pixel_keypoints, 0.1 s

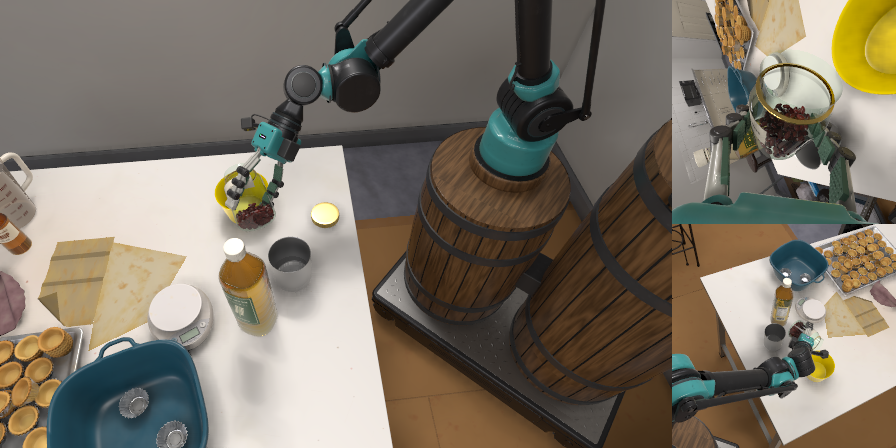R -175 -39 897, -43 89 14, 53 13 84, 76. Camera 864, 0 -59 -81

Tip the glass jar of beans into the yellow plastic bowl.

R434387524396460517426476502
